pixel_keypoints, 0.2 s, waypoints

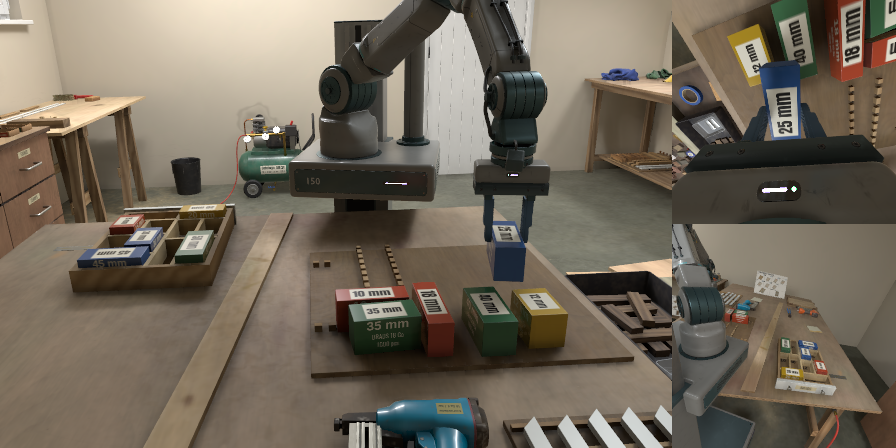R 280 16 919, 3 94 34, -99 -2 16, 45. Base. Camera 485, -3 -94 -34

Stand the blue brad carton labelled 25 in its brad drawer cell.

R639401533651506530618503532 B500500500
